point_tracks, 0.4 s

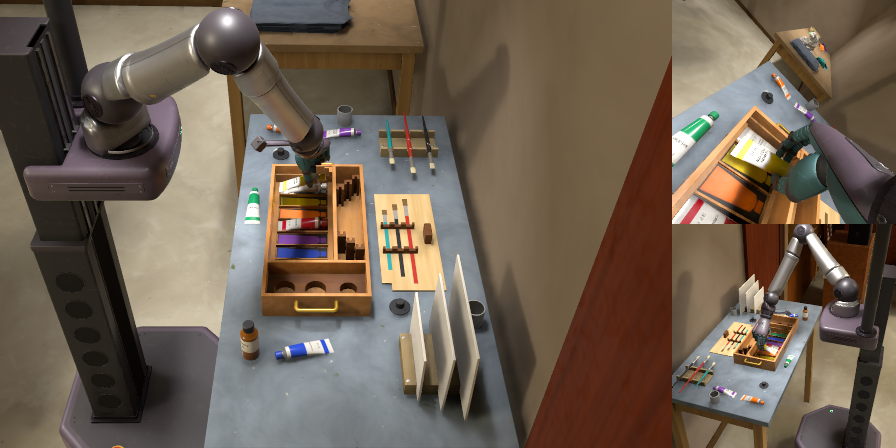R -61 -110 1642, 10 73 68, -3 -68 73, 22, tips 16 28 125, 24 66 126, 7 64 126, -10 42 56, -22 42 51. Base. Camera 1108, 2 -74 -67
0: (302.0, 133.8, 1.560)
1: (308.7, 181.5, 1.627)
2: (308.7, 170.1, 1.657)
3: (0.016, 0.028, 0.125)
4: (0.024, 0.066, 0.126)
5: (0.007, 0.064, 0.126)
6: (-0.010, 0.042, 0.056)
7: (-0.022, 0.042, 0.051)
base: (0.000, 0.000, 0.000)

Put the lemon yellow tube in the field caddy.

0: (304.2, 150.9, 1.591)
1: (309.7, 195.0, 1.662)
2: (309.7, 187.6, 1.682)
3: (0.017, 0.046, 0.120)
4: (0.023, 0.057, 0.123)
5: (0.006, 0.055, 0.122)
6: (-0.011, 0.042, 0.056)
7: (-0.021, 0.041, 0.051)
